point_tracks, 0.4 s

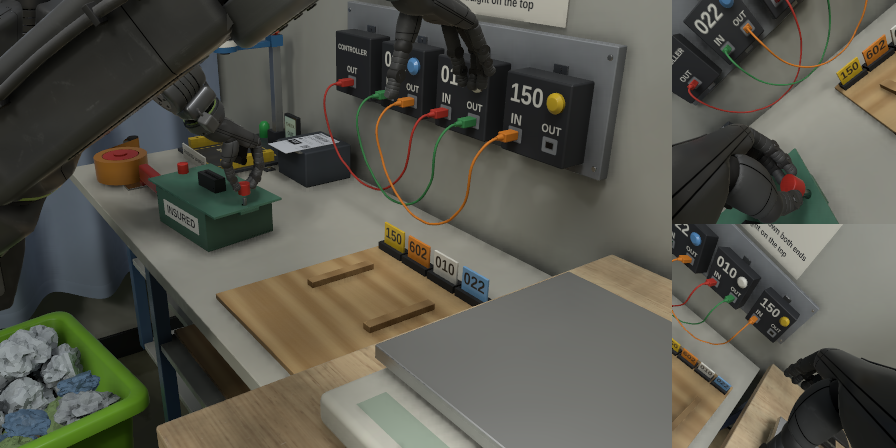R 100 -149 747, 1 92 40, 86 -21 47, 81, tips 13 -10 103, 18 89 104, 3 90 105, -11 90 102, -24 88 86. L -149 -66 1138, 1 92 40, -77 26 -58, 13, tips 13 -27 104, 20 -52 105, 5 -53 105, -9 -35 47, -18 -35 43. Base. Camera 512, -1 -91 -40
0: (435.3, -37.5, 0.699)
1: (390.7, 88.8, 0.724)
2: (466.1, 77.4, 0.771)
3: (0.013, -0.010, 0.103)
4: (0.018, 0.089, 0.104)
5: (0.003, 0.090, 0.105)
6: (-0.011, 0.090, 0.102)
7: (-0.024, 0.088, 0.086)
10: (237.7, 109.0, 1.090)
11: (233.8, 184.2, 1.129)
12: (251.1, 179.5, 1.148)
13: (0.013, -0.027, 0.104)
14: (0.020, -0.052, 0.105)
15: (0.005, -0.053, 0.105)
16: (-0.009, -0.035, 0.047)
17: (-0.018, -0.035, 0.043)
base: (0.000, 0.000, 0.000)

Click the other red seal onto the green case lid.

0: (435.5, -37.6, 0.699)
1: (390.8, 88.7, 0.724)
2: (466.2, 77.4, 0.771)
10: (235.7, 114.7, 1.087)
11: (237.6, 188.2, 1.134)
12: (248.0, 184.8, 1.145)
13: (0.013, -0.039, 0.101)
14: (0.019, -0.045, 0.103)
15: (0.005, -0.046, 0.103)
